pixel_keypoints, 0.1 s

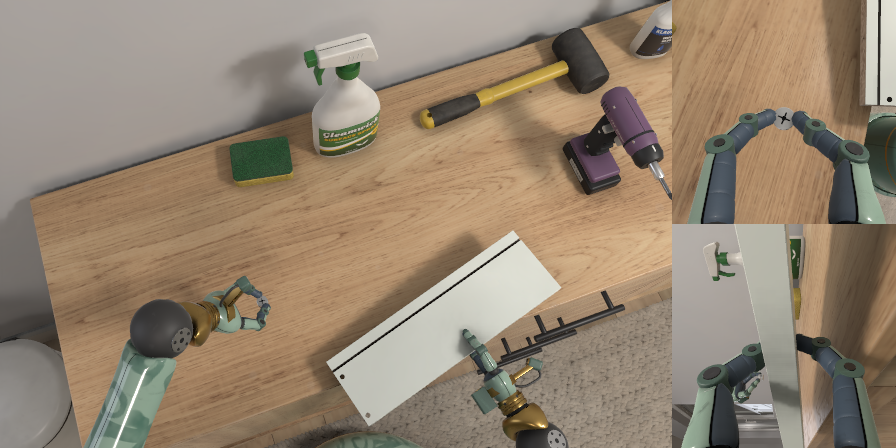R 183 157 915, -52 -80 29, 5 31 95, 8, tips 0 -10 95, 0 10 96. L -100 103 864, 53 -8 84, 55 79 -28, 9, tips 0 10 96, 0 -10 97. Camera 970, 0 -34 -94

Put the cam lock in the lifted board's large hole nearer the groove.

R683753458630635463629639456t500530476i500462456 L360641500428623502420605499t500492497i500513494
